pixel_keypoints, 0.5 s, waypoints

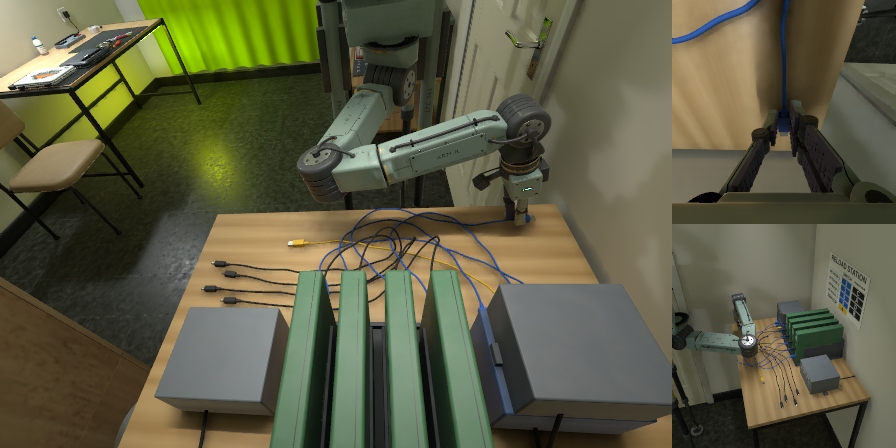R 406 -22 709, 37 63 68, 4 -75 66, 14. Camera 592, -11 -66 -74

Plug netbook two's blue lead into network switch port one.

R696423419693498423694488409
